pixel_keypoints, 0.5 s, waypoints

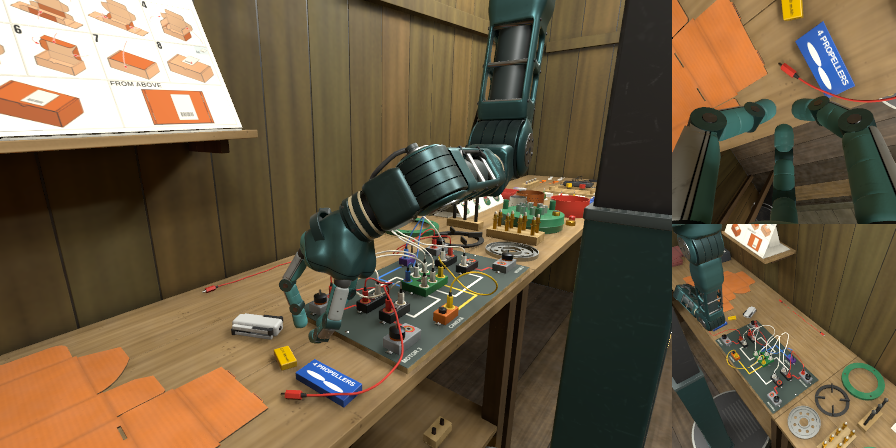R -29 134 498, -29 90 33, 92 36 -15, 18, tips 0 -17 152, 15 9 152, -15 8 153. Base. Camera 396, -3 -96 -27

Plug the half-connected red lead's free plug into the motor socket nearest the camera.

R506605542467702539494721538t500500500i500500500m500500500
